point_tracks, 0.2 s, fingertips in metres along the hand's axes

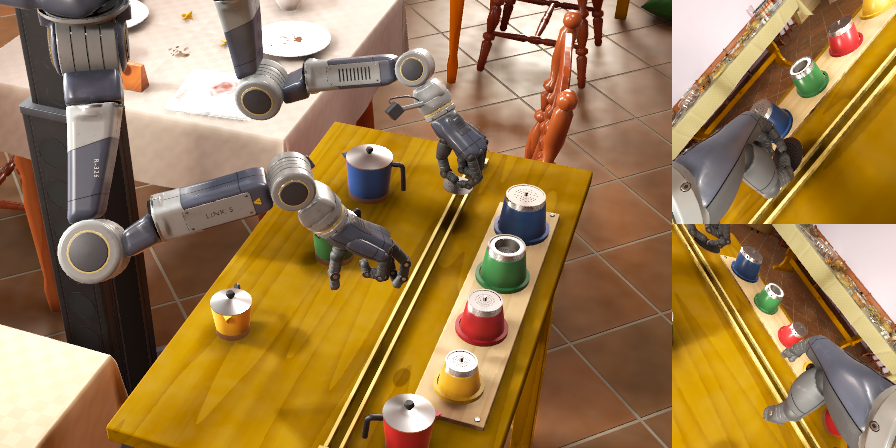R 47 88 1666, 0 81 58, 99 -8 10, 82, tips 15 -2 124, 23 96 127, 6 96 125, -10 40 66, -21 39 59. L 231 -70 1962, 5 83 55, -77 -32 56, 0, tips 18 -37 106, 19 -54 108, 7 -43 68, -10 -41 60, -22 -40 55. Base. Camera 1159, 0 -81 -59
0: (365.6, 216.9, 1.596)
1: (332.6, 281.5, 1.661)
2: (396.4, 276.0, 1.671)
3 thumb: (0.015, -0.002, 0.124)
4 index: (0.023, 0.096, 0.127)
5 middle: (0.006, 0.096, 0.125)
6 ring: (-0.010, 0.040, 0.066)
7 little: (-0.021, 0.039, 0.059)
10: (460.4, 128.7, 1.897)
11: (454.7, 183.9, 1.968)
12: (463.6, 187.2, 1.957)
13 thumb: (0.018, -0.037, 0.106)
14 index: (0.019, -0.054, 0.108)
15 middle: (0.007, -0.043, 0.068)
16 ring: (-0.010, -0.041, 0.060)
17 little: (-0.022, -0.040, 0.055)
base: (0.000, 0.000, 0.000)

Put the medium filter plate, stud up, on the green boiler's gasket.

0: (325.9, 216.8, 1.598)
1: (295.1, 283.5, 1.658)
2: (356.3, 273.4, 1.679)
3 thumb: (0.016, -0.002, 0.124)
4 index: (0.024, 0.100, 0.125)
5 middle: (0.007, 0.096, 0.125)
6 ring: (-0.011, 0.040, 0.066)
7 little: (-0.021, 0.038, 0.059)
10: (473.8, 138.2, 1.842)
11: (467.9, 194.6, 1.914)
12: (477.2, 198.0, 1.903)
13 thumb: (0.018, -0.040, 0.105)
14 index: (0.020, -0.050, 0.106)
15 middle: (0.007, -0.044, 0.068)
16 ring: (-0.010, -0.042, 0.060)
